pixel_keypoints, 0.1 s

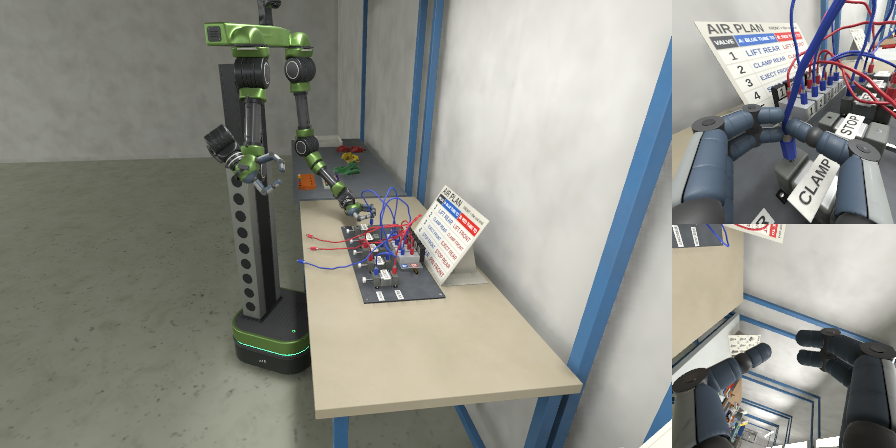R -164 -148 1187, 97 22 -9, 21 -98 -3, 24, tips 0 -21 130, 12 20 130, -12 20 131. L 176 -40 1815, 76 29 -58, -63 52 -57, 1, tips 0 10 129, 12 -8 130, -12 -7 131. Base. Camera 804, 0 -91 -40

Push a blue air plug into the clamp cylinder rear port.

R410416500445440500448415500t500500499i500500500m500500500 L516477501535488503536487499t500493496i500505497m500505497 B500500500
